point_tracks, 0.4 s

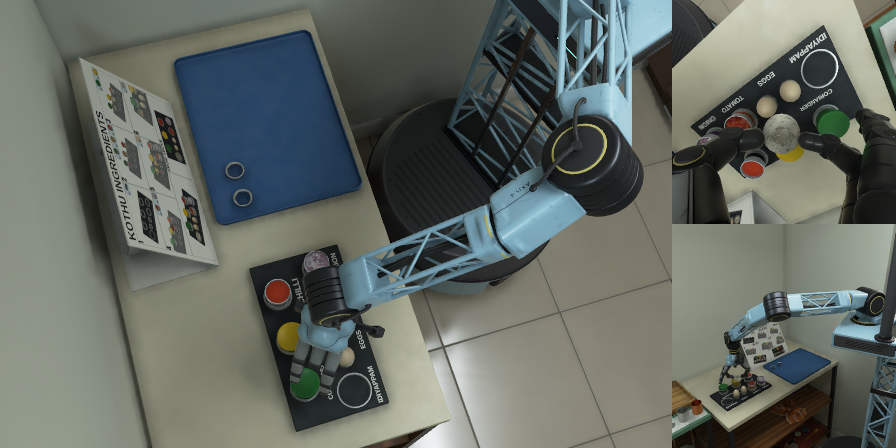R -16 217 1603, -2 36 93, -34 87 -34, 40, tips 0 -36 158, 30 100 173, 0 28 159, -30 101 174. Camera 1702, 6 -36 -93
0: (328.0, 318.5, 1.491)
1: (332.4, 319.6, 1.613)
2: (321.8, 347.8, 1.593)
3: (0.000, -0.036, 0.158)
4: (0.030, 0.100, 0.173)
5: (0.000, 0.028, 0.159)
6: (-0.030, 0.101, 0.174)

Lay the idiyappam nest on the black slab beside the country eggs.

0: (346.9, 364.5, 1.512)
1: (349.5, 366.8, 1.631)
2: (339.8, 387.2, 1.616)
3: (0.000, -0.033, 0.158)
4: (0.030, 0.101, 0.173)
5: (0.000, 0.024, 0.158)
